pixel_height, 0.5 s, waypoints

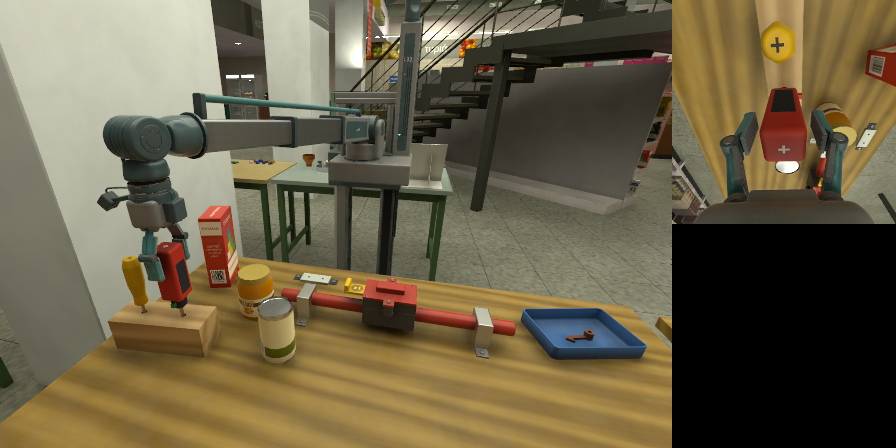R -309 296 514, 2 100 0, 15 -1 99, 66. Base. Camera 485, 0 39 92, 100 0 0

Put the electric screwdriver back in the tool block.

R189251218500493507530
